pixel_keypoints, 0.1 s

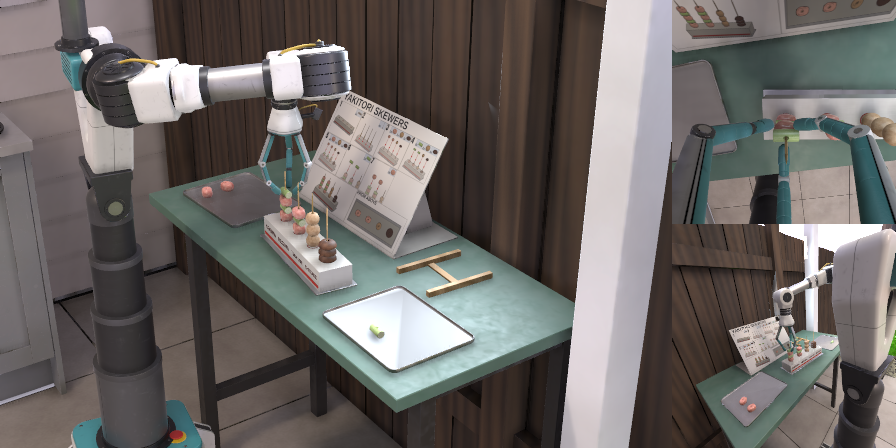R -113 -85 2449, 1 89 45, -7 45 -89, 31, tips 0 -22 199, 18 10 199, -20 11 200. Base. Camera 1156, -1 -89 -45

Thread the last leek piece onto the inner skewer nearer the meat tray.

R449341488452406490450420487t500500500i501501501m500500500 B500500500
